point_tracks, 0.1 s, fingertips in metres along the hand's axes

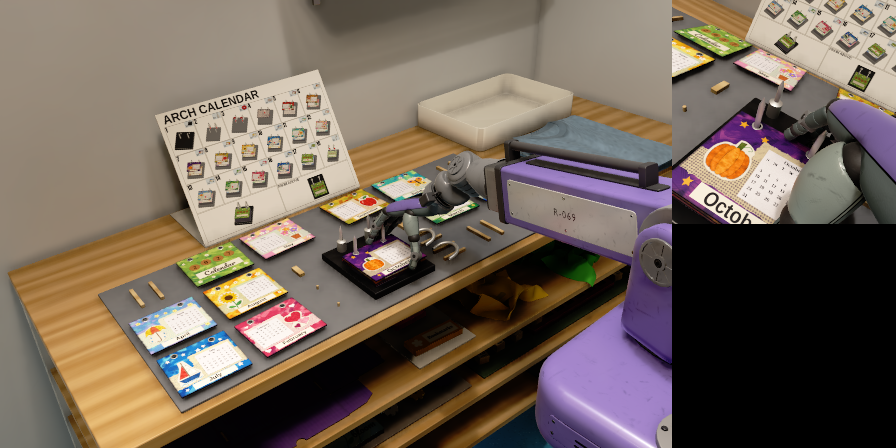R 107 53 1348, -24 92 31, -68 -39 63, 93, tips 16 -12 121, 21 100 120, 4 107 122, -13 105 118, -28 99 100. Base. Camera 785, -6 -86 -51
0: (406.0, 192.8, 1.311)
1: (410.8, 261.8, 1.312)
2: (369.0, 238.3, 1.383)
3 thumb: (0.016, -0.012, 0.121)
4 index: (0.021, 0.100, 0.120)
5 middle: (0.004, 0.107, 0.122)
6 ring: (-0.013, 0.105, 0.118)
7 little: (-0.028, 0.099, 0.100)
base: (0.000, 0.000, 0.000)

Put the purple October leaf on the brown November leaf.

0: (406.1, 192.7, 1.311)
1: (409.5, 260.9, 1.315)
2: (370.5, 239.0, 1.381)
3 thumb: (0.013, -0.008, 0.121)
5 middle: (0.004, 0.103, 0.122)
6 ring: (-0.012, 0.098, 0.120)
